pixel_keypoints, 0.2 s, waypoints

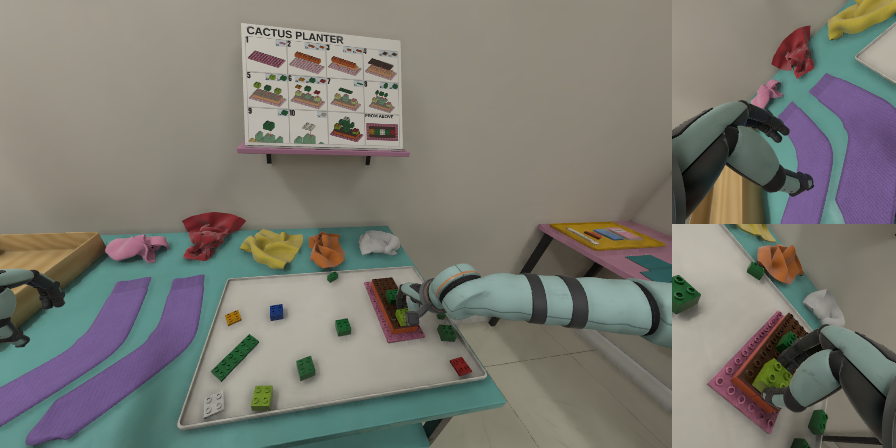R 164 214 533, -6 86 50, -19 -50 84, 26, tips 12 19 104, 17 57 106, 3 57 105. L -444 141 334, -6 86 51, 32 50 -80, 53, tips 13 -6 104, 18 -72 106, 3 -72 105. Base. Head -15 18. Camera 503, 6 -86 -51

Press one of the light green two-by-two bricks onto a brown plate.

R578581511570645521563629498t502525492i500483495m501493498 L146545501186671508219613496t500499500i500499500m500500500 B500500500 E500500
